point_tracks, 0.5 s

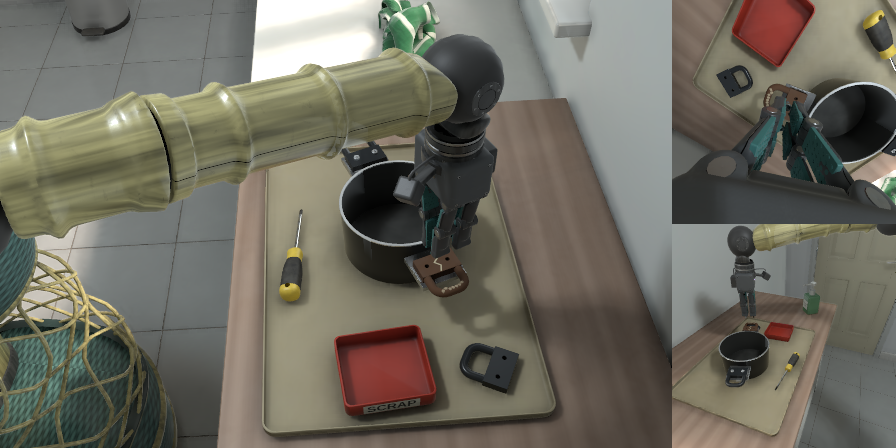R 135 13 913, 5 68 73, -44 -64 63, 9. Camera 836, -5 -68 -73
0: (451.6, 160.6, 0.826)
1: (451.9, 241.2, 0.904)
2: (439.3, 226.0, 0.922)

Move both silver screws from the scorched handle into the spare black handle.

0: (498.6, 250.5, 0.788)
1: (495.8, 321.7, 0.871)
2: (479.7, 314.4, 0.879)
